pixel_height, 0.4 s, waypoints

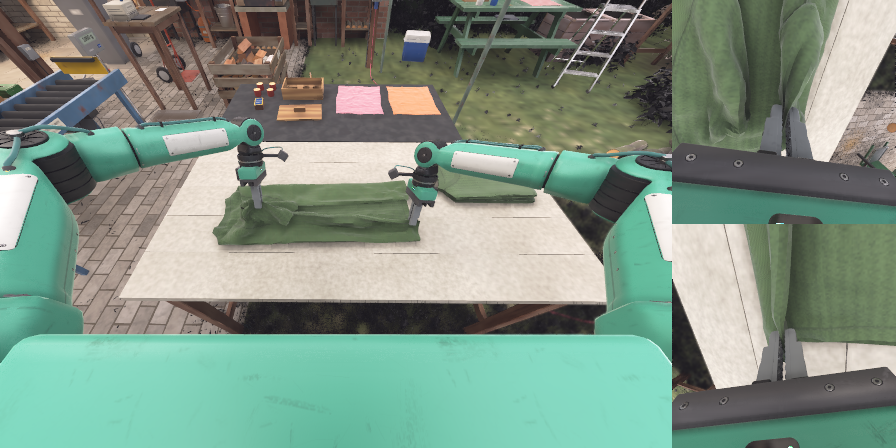R 243 573 426, -8 91 -41, -5 41 91, 4. L -242 531 461, 0 90 -44, 4 -44 -90, 6. Base. Head 0 54. Camera 627, 0 81 58, 100 0 0

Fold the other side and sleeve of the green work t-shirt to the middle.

R409221035490499501502 L263207052492501500501 B500500500 E500499
